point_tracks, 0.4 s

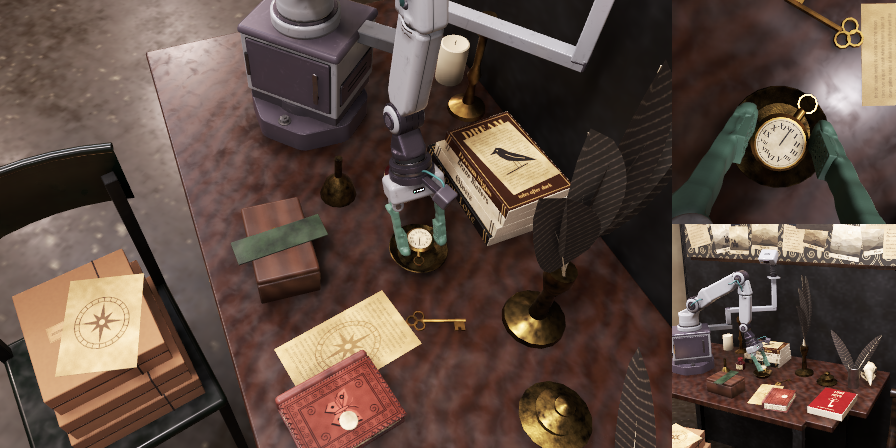R 139 25 946, 19 84 51, -96 28 -9, 45. Camera 836, 0 -59 -81
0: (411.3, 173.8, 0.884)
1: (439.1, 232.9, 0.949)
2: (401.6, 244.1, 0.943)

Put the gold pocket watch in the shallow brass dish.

0: (411.5, 183.3, 0.905)
1: (436.2, 241.3, 0.969)
2: (404.7, 250.7, 0.964)
